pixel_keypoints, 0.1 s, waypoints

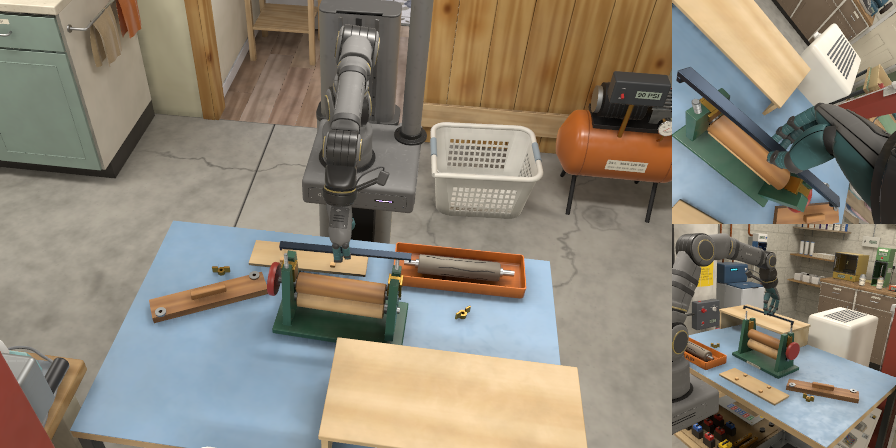R 17 51 1325, 6 52 85, -18 85 -50, 10, tips 13 27 105, 21 49 106, 6 50 105. Base. Camera 2024, 0 -73 -68

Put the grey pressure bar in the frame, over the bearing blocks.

R500508517505546514503559518t502511497i499494498m500495498 B500500500
